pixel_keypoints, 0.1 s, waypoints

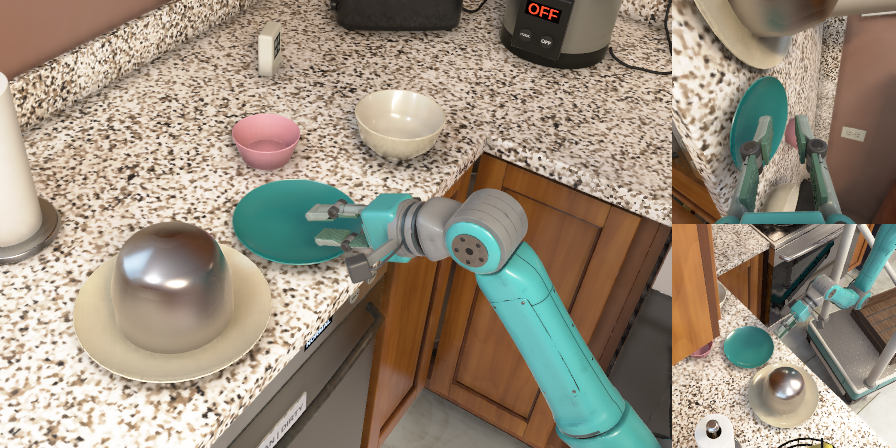R -15 1 999, -77 -3 64, -32 -85 -42, 24. Camera 1654, 6 -75 -66

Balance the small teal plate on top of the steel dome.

R586532577518544571508505572
